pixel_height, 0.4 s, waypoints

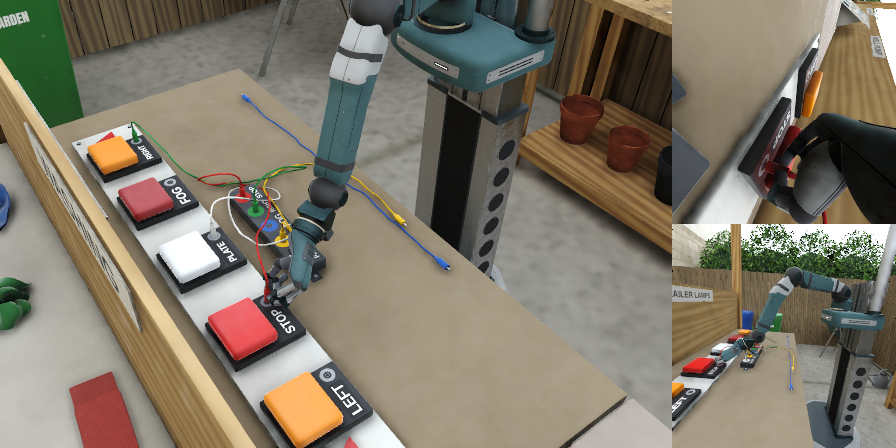R -140 955 856, -80 56 -24, 30 3 -95, 1, tips 17 34 108, 18 55 110, 7 44 63. Base. Camera 1005, 0 67 74, 100 0 0

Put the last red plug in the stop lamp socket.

R265300035501500499499t501520485i505477481m500500500 B500500500
